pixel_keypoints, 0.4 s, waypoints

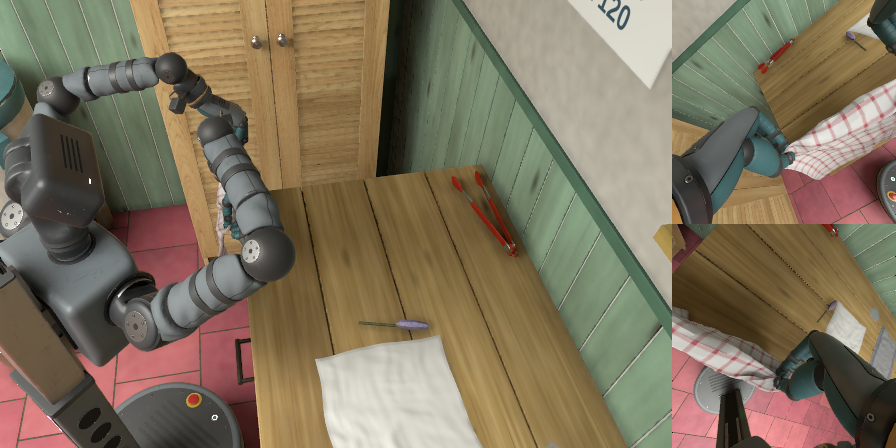R -200 1 1121, -44 69 57, 89 28 36, 0, tips 14 32 125, 18 48 124, 5 47 126, -12 47 122, -28 49 110. L -235 -163 1264, -4 74 68, -99 3 -10, 0, tips 16 -34 124, 18 -48 125, 5 -47 125, -13 -47 122, -28 -49 109. Camera 1879, 0 -66 -75

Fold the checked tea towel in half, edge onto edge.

R409446502377503499383507498t503524492i502488495m500493496l500500500 L386331500373395498382398501t501481493i501512495m500505497r500500500l500500500
